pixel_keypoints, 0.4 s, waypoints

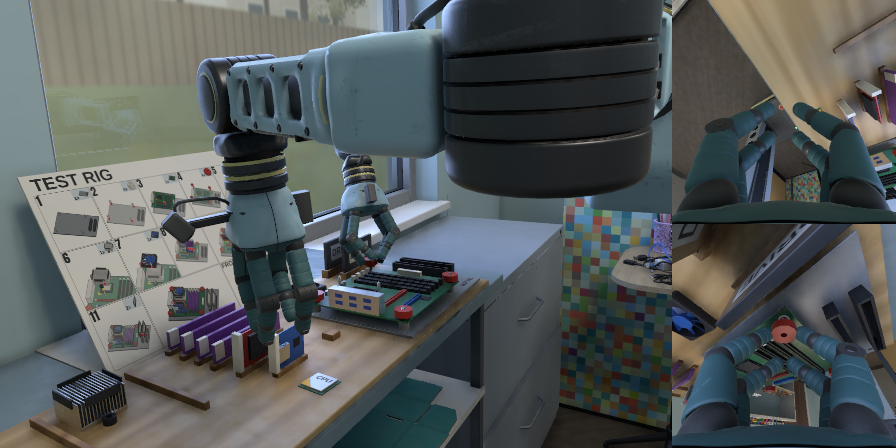R 68 59 995, 16 98 -15, 95 -11 28, 20, tips 19 -18 130, 19 19 131, -19 10 128, -19 -8 127. L -58 95 545, 12 97 23, -40 -17 90, 18, tips 18 17 131, 19 -17 131, -19 -17 131, -19 17 131. Base. Camera 342, -5 -97 -22

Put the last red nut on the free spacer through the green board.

R525457502530553504542550500t500507498i500488496m500500500 L424466500t500500500i500499501m500500500r500500500 B500500500
